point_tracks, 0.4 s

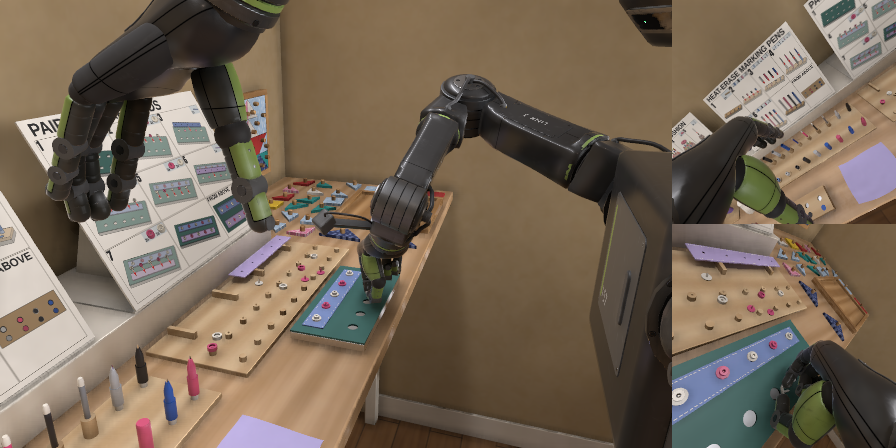R 58 123 869, 0 94 34, -12 -34 93, 2, tips 17 34 106, 18 58 108, 6 43 69, -10 41 61, -22 40 55. L -104 -13 351, 0 94 34, 94 11 -31, 96, tips 15 12 123, 21 -106 124, 4 -106 125, -13 -107 122, -28 -104 102. Base. Camera 435, 0 -94 -34
0: (371.6, 229.2, 0.827)
1: (371.2, 299.9, 0.858)
2: (368.8, 293.7, 0.879)
3: (0.017, 0.034, 0.106)
4: (0.018, 0.058, 0.108)
5: (0.006, 0.043, 0.069)
6: (-0.010, 0.041, 0.061)
7: (-0.022, 0.040, 0.055)
10: (158.1, 11.8, 0.310)
11: (257.0, 213.2, 0.333)
12: (110.0, 196.1, 0.370)
13: (0.015, 0.012, 0.123)
14: (0.021, -0.106, 0.124)
15: (0.004, -0.106, 0.125)
16: (-0.013, -0.107, 0.122)
17: (-0.028, -0.104, 0.102)
base: (0.000, 0.000, 0.000)

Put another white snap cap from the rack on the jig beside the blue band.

0: (370.8, 232.1, 0.829)
1: (370.3, 302.3, 0.860)
2: (368.2, 296.6, 0.879)
3: (0.017, 0.035, 0.105)
4: (0.018, 0.056, 0.107)
5: (0.006, 0.044, 0.069)
7: (-0.021, 0.040, 0.055)
10: (158.1, 11.7, 0.310)
11: (257.1, 213.1, 0.333)
12: (110.0, 196.1, 0.370)
